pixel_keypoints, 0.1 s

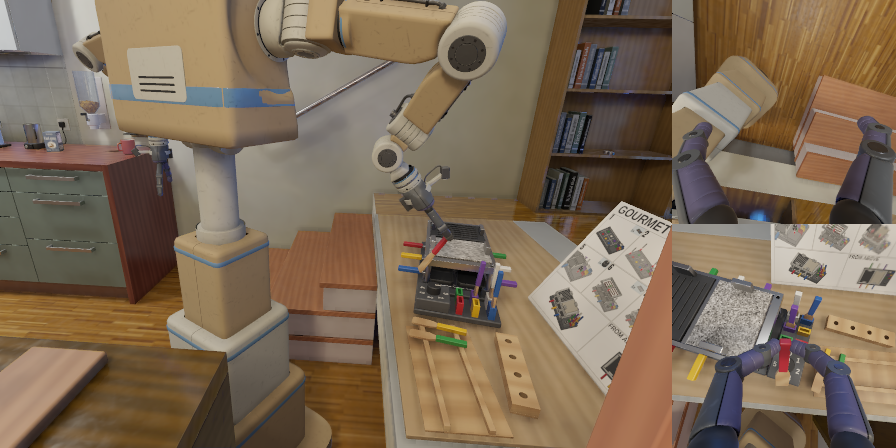R 256 22 829, 62 73 28, 0 36 -93, 7, tips 0 -11 145, 0 13 146. L -592 -127 1240, -3 93 36, -25 -35 90, 126, tips 0 90 136, 0 -90 137. Base. Camera 515, 3 -94 -35

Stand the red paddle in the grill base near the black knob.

R581458498612510488614516496t500520490i500471484 L325393501t500500500i500500500 B500500500
